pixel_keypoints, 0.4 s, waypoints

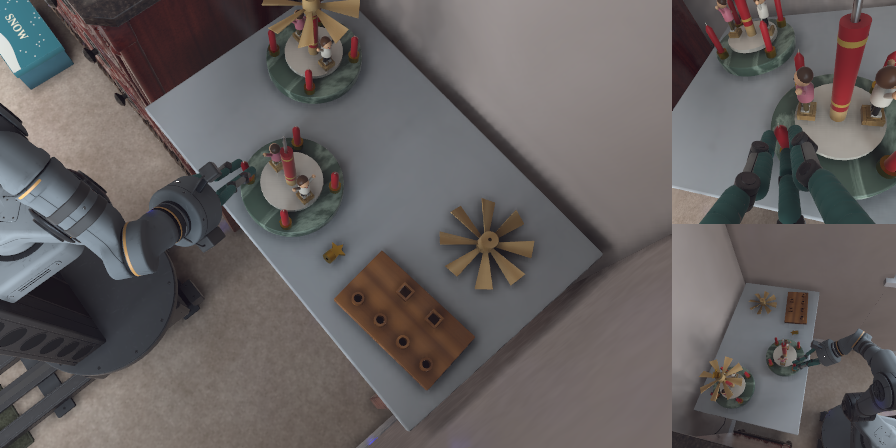R -172 -95 1045, 40 -44 80, 91 6 -42, 17. Camera 1051, 0 -31 -95

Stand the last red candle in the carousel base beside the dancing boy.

R368463505399422503413423506
